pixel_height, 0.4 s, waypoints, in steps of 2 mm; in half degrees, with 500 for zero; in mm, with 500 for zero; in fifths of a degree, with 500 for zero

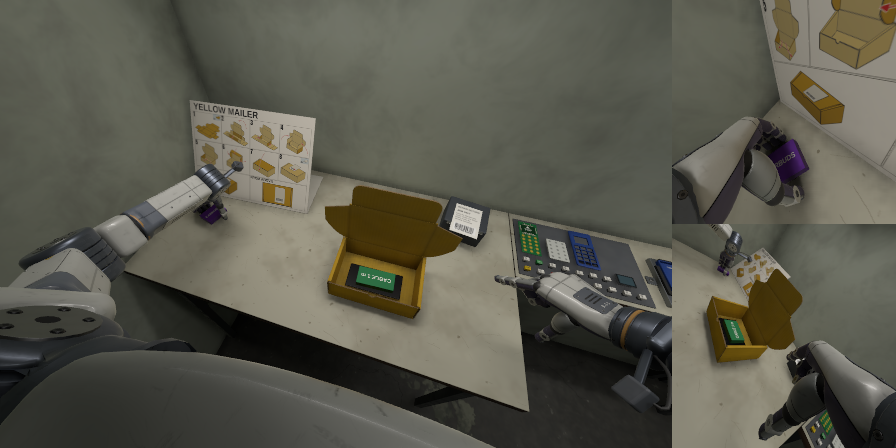R 348 483 180, -12 97 23, -44 -26 86, 72, tips 15 -12 123, 15 105 124, 7 44 74, -10 40 66, -22 39 59. L -405 660 572, -1 100 0, 84 1 -54, 73, tips 15 -3 124, 21 -91 126, 4 -91 125, -12 -91 122, -28 -93 108. Head 18 52. Camera 1534, 0 79 62, 100 0 0

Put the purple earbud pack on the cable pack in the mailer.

R519305525500500500499t501501500i500500500m500501501r500500500l501500500 L215210436500500500464t500481500i500521500m500520501r500522500l500521501
